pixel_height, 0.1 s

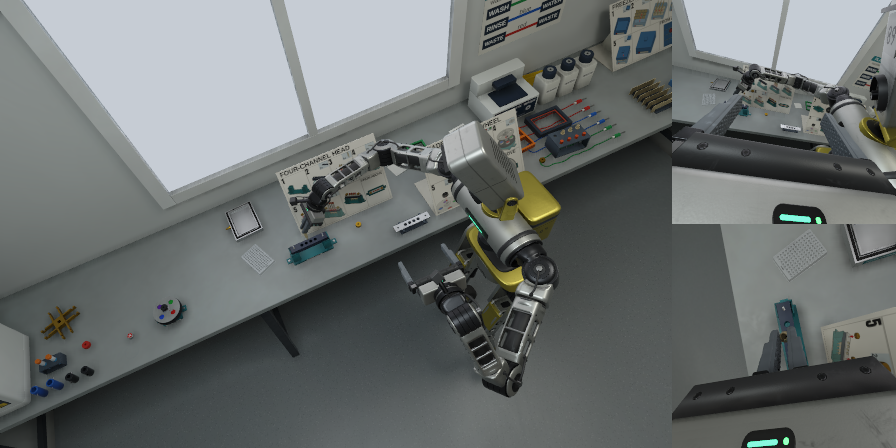R -337 1452 929, -48 85 -21, -39 1 92, 11. L 68 1070 565, -34 25 91, 93 -3 35, 110. Base. Camera 1629, -12 83 54, 99 15 0

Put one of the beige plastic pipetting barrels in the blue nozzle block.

R301230169500500500489 B500500500
